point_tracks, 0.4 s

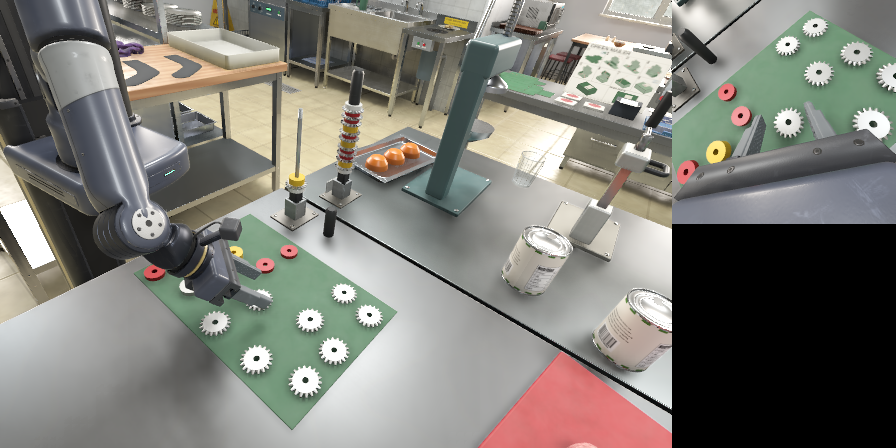R -134 106 617, 56 45 70, 40 59 -70, 58. Base. Camera 512, 11 -79 -61
0: (198.5, 258.9, 0.534)
1: (251.2, 269.9, 0.645)
2: (262.4, 302.6, 0.590)
base: (0.000, 0.000, 0.000)

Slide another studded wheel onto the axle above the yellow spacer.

0: (200.8, 269.0, 0.547)
1: (252.2, 278.2, 0.657)
2: (263.1, 310.9, 0.603)
